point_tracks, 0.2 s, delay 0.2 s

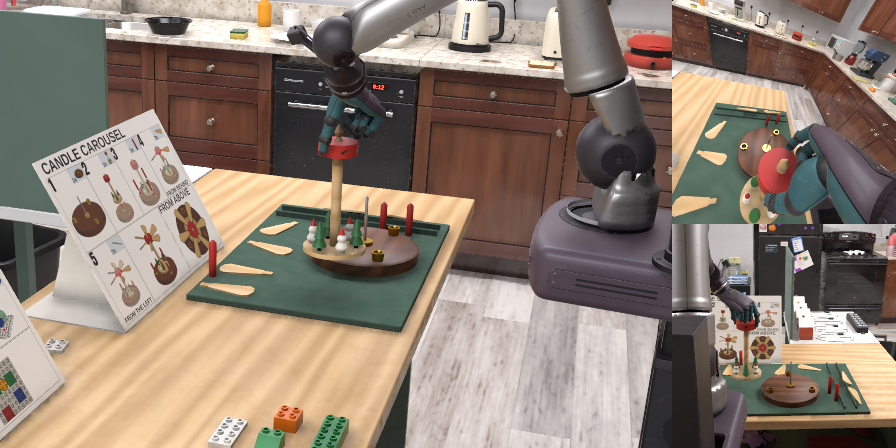R 7 -138 1641, -28 82 50, 64 -23 73, 42, tips 15 7 124, 15 83 125, 6 45 63, -10 42 56, -22 42 51. Base. Camera 689, 4 -94 -33
0: (359.6, 79.0, 1.581)
1: (327.3, 145.1, 1.619)
2: (350.3, 139.0, 1.664)
3: (0.015, 0.007, 0.124)
4: (0.015, 0.083, 0.125)
5: (0.006, 0.045, 0.063)
6: (-0.010, 0.042, 0.056)
7: (-0.022, 0.042, 0.051)
base: (0.000, 0.000, 0.000)

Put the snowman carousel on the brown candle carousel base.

0: (371.5, 40.2, 1.616)
1: (344.6, 104.1, 1.670)
2: (365.6, 101.5, 1.695)
3: (0.017, 0.028, 0.123)
4: (0.017, 0.062, 0.122)
6: (-0.010, 0.044, 0.055)
